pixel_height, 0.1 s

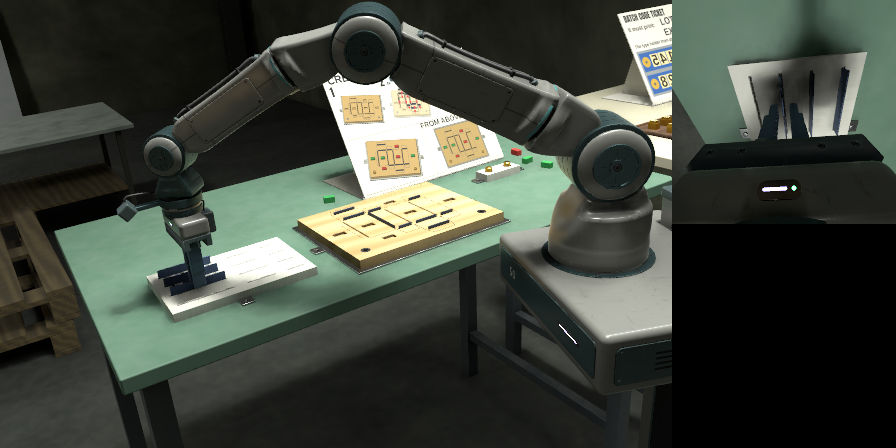R -285 483 991, 1 100 0, -49 1 87, 16. Base. Camera 517, -4 38 92, 100 10 0

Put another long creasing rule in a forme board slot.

R196276034500500500484 B500500500
